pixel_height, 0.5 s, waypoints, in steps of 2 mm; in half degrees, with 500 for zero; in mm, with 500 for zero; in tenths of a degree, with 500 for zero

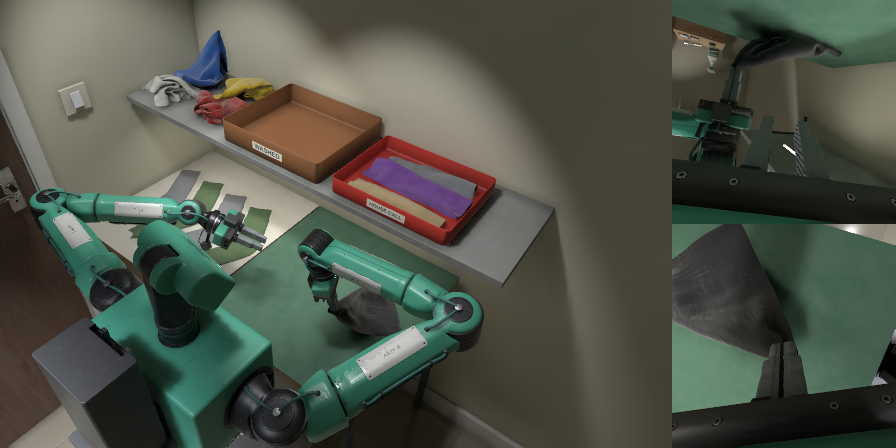R 28 1044 871, 23 97 -4, -20 1 -98, 2. L -182 982 1039, 92 32 -23, 24 1 97, 22. Base. Camera 1960, 2 66 75, 100 -3 0

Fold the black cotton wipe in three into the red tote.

R319278500501521504498 L254239493499513496500 B500500500
